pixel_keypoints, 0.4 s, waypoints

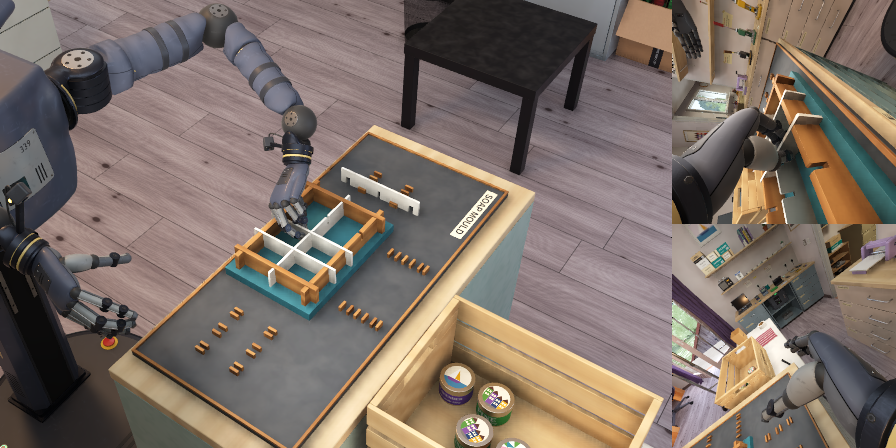R -319 96 1258, 89 12 44, 23 72 -66, 96, tips 15 -12 123, 21 106 124, 4 106 125, -13 107 122, -28 104 102. L -74 13 1715, 40 86 32, 62 -51 60, 2, tips 13 -39 125, 24 -55 125, 6 -55 126, -10 -43 56, -22 -42 51. Camera 1273, -1 -71 -70

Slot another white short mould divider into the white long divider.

R209582500 L440432500468502502458514498t501507500i500495500m500495500r500500503l501502503
